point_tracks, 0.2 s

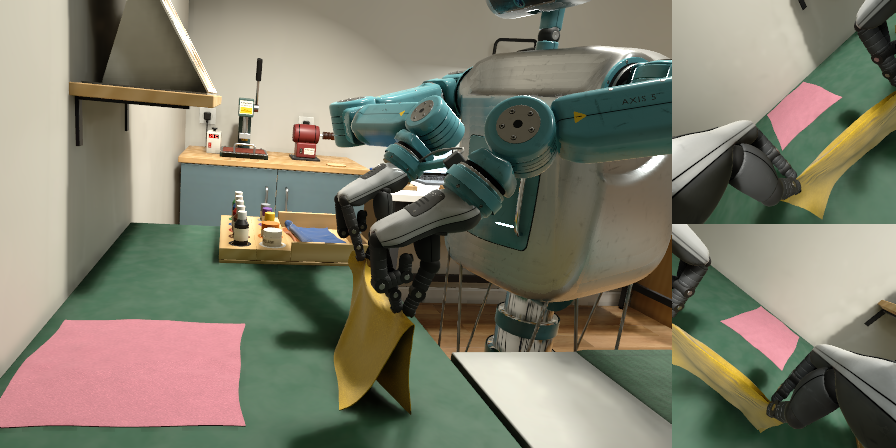R 34 43 752, -7 99 13, -98 -5 -18, 0, tips 16 31 125, 18 44 123, 6 45 62. L 66 90 568, -10 96 26, 98 5 18, 0, tips 15 -31 125, 18 -43 123, 6 -45 63. Base. Camera 1131, 9 -97 -22
0: (364.5, 170.6, 0.737)
1: (364.4, 252.3, 0.754)
2: (351.2, 251.7, 0.750)
3: (0.016, 0.031, 0.125)
4: (0.018, 0.044, 0.123)
5: (0.006, 0.045, 0.062)
10: (408.7, 198.7, 0.536)
11: (402.4, 303.5, 0.570)
12: (385.2, 303.1, 0.566)
13: (0.015, -0.031, 0.125)
14: (0.018, -0.043, 0.123)
15: (0.006, -0.045, 0.063)
base: (0.000, 0.000, 0.000)

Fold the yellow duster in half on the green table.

0: (366.6, 158.0, 0.732)
1: (366.5, 240.4, 0.750)
2: (353.3, 239.8, 0.746)
3: (0.017, 0.054, 0.117)
4: (0.021, 0.029, 0.115)
5: (0.006, 0.045, 0.063)
10: (412.1, 181.3, 0.532)
11: (405.8, 288.0, 0.565)
12: (388.4, 287.5, 0.561)
13: (0.017, -0.053, 0.117)
14: (0.021, -0.028, 0.115)
